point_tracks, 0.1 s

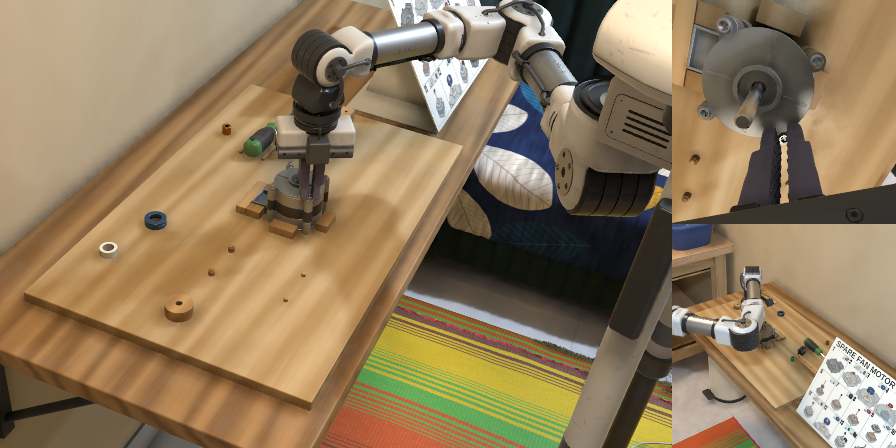R -40 -51 1387, -9 79 61, 98 -3 19, 7. Base. Camera 898, 9 -79 -60
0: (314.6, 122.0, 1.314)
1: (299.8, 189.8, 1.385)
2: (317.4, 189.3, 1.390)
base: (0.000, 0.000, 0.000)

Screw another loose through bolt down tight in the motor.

0: (314.6, 121.9, 1.315)
1: (301.9, 188.4, 1.388)
2: (314.5, 191.3, 1.385)
